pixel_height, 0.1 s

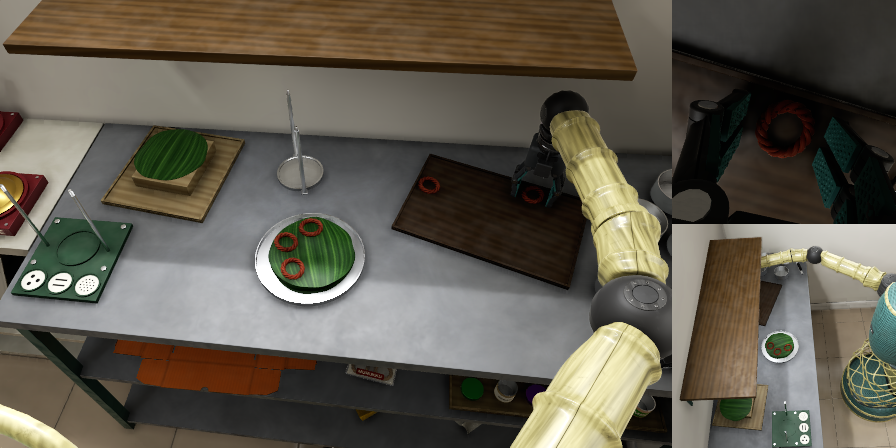R 423 930 824, 0 100 1, 90 0 -43, 68. Base. Camera 958, -3 78 62, 100 4 0

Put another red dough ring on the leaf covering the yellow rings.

R533189028500500500478 B500500500
